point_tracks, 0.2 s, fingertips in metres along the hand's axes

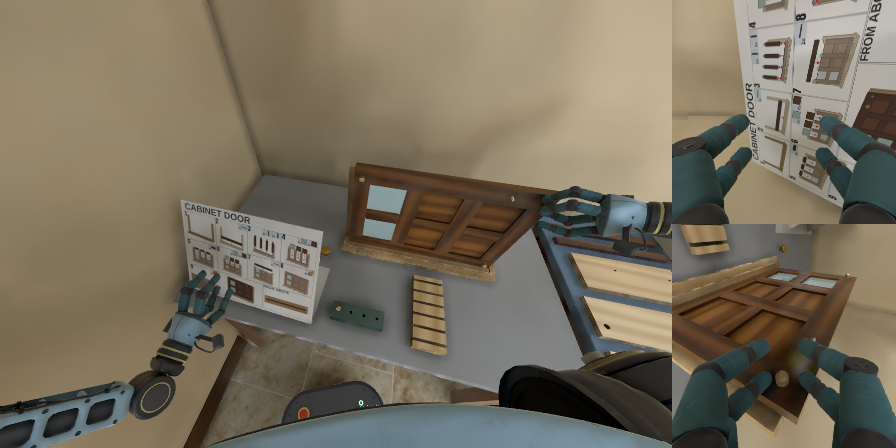R 486 -27 516, -71 -10 70, -48 -65 -59, 25, tips 19 -21 131, 19 21 131, -19 23 131, -19 -21 131. L -300 153 559, 23 -75 62, 0 64 77, 66, tips 18 41 131, 19 -41 131, -19 -41 131, -19 41 131. Base. Camera 1464, 0 -64 -77
0: (630.7, 215.7, 0.432)
1: (545.2, 217.9, 0.530)
2: (546.5, 204.5, 0.503)
3 thumb: (0.019, -0.021, 0.131)
4 index: (0.019, 0.021, 0.131)
5 middle: (-0.019, 0.023, 0.131)
6 ring: (-0.019, -0.021, 0.131)
10: (183.2, 335.5, 0.484)
11: (221.4, 291.4, 0.592)
12: (207.1, 276.7, 0.525)
13 thumb: (0.018, 0.041, 0.131)
14 index: (0.019, -0.041, 0.131)
15 middle: (-0.019, -0.041, 0.131)
16 ring: (-0.019, 0.041, 0.131)
base: (0.000, 0.000, 0.000)

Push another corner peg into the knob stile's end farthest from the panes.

0: (631.6, 217.4, 0.431)
1: (545.7, 219.4, 0.528)
2: (547.0, 206.0, 0.501)
4 index: (0.019, 0.020, 0.131)
5 middle: (-0.019, 0.024, 0.132)
6 ring: (-0.019, -0.022, 0.131)
10: (183.1, 335.5, 0.484)
11: (221.4, 291.4, 0.592)
12: (207.1, 276.7, 0.526)
15 middle: (-0.019, -0.042, 0.131)
